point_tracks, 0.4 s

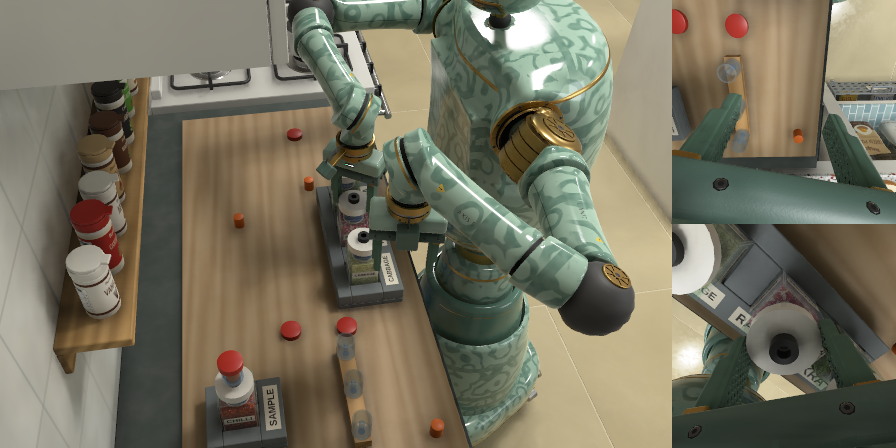R 34 -46 1294, 0 70 71, -91 -30 29, 58. L 106 61 1054, 1 70 71, 100 5 -6, 70. Base. Camera 1037, 0 -70 -71
0: (354.1, 150.5, 1.209)
1: (371.6, 204.9, 1.283)
2: (334.4, 193.2, 1.306)
10: (407.8, 207.3, 0.969)
11: (431.4, 263.7, 1.052)
12: (373.8, 260.4, 1.057)
base: (0.000, 0.000, 0.000)

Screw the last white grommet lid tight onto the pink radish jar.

0: (353.6, 151.1, 1.210)
1: (358.8, 212.3, 1.270)
2: (345.8, 187.5, 1.319)
10: (407.6, 207.3, 0.969)
11: (431.2, 263.7, 1.052)
12: (373.6, 260.5, 1.057)
